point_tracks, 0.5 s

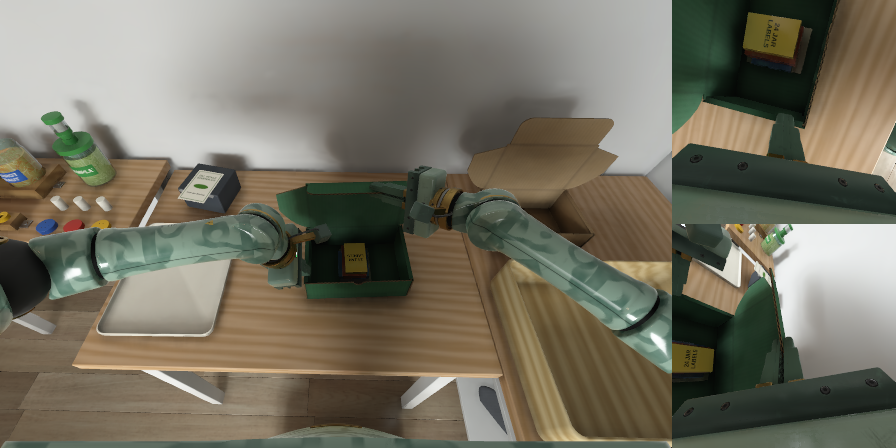R 79 -65 573, -75 -28 60, -2 -89 -45, 3. L -68 98 641, 26 40 88, 4 90 -43, 0. Base. Head 0 52. Camera 653, 0 -62 -78
0: (436.2, 204.5, 0.500)
1: (376.1, 194.6, 0.578)
2: (376.6, 183.3, 0.568)
10: (279.5, 251.1, 0.536)
11: (303.2, 273.7, 0.637)
12: (303.3, 264.6, 0.645)
base: (0.000, 0.000, 0.000)
head: (0.000, 0.902)

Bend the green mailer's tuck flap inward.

0: (425.2, 232.4, 0.561)
1: (373.6, 200.1, 0.609)
2: (374.9, 193.7, 0.589)
10: (280.2, 253.8, 0.543)
11: (303.0, 276.1, 0.644)
12: (303.1, 267.1, 0.653)
head: (-0.002, 0.902)
